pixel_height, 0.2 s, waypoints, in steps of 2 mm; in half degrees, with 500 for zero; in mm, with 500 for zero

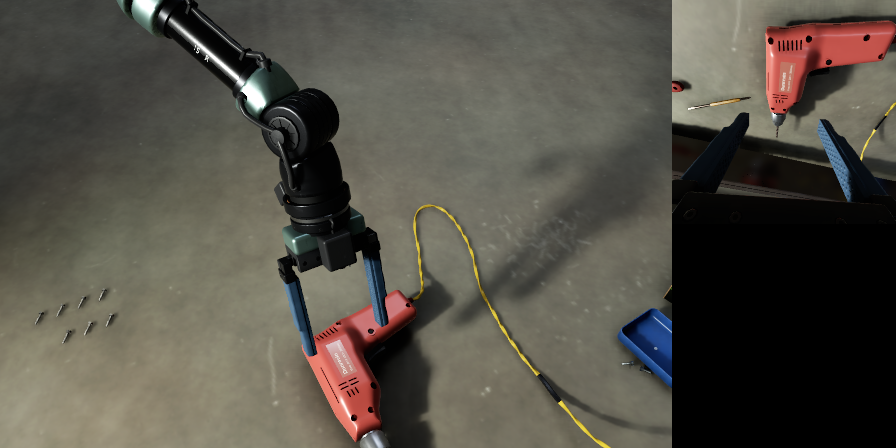R 8 574 366, 18 91 -38, 90 0 43, 80. Camera 713, 0 74 68, 100 0 0

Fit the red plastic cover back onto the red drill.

R344323073500500500500
